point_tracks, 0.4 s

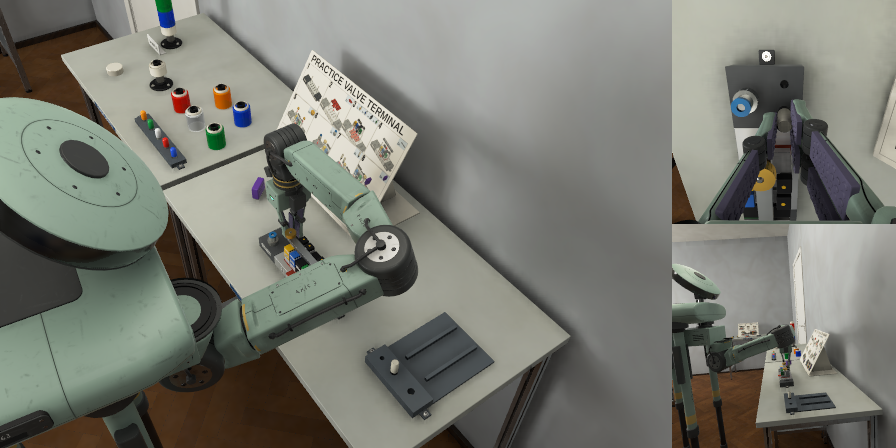R -103 11 1462, -1 70 72, 82 -40 40, 13. Base. Camera 1115, 1 -70 -71
0: (287.6, 189.2, 1.376)
1: (283.8, 230.8, 1.455)
2: (296.0, 225.0, 1.468)
base: (0.000, 0.000, 0.000)

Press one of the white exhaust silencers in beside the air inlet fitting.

0: (287.4, 188.0, 1.374)
1: (285.8, 228.8, 1.455)
2: (293.3, 225.2, 1.464)
